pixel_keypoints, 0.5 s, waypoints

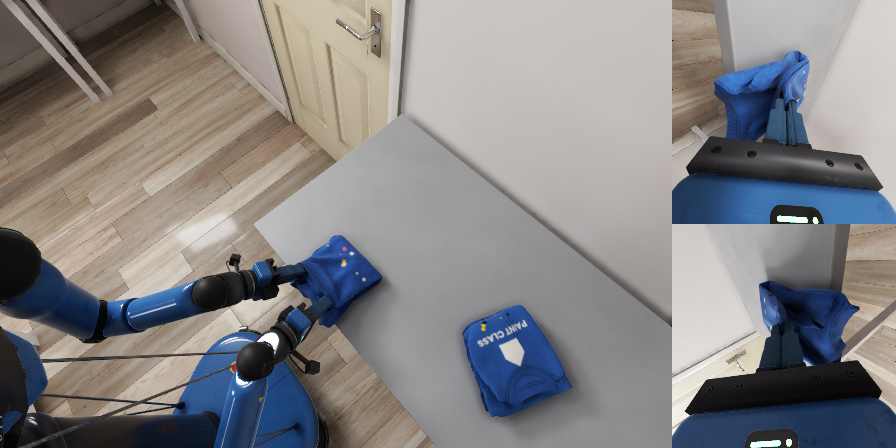R -28 194 921, 59 -36 72, -35 69 63, 5. L -96 119 963, 79 -14 60, 35 -69 -63, 5. Base. Camera 985, -9 -43 -90

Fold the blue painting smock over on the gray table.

R449673522485622508482631515 L414597521459574513458580509 B501500500
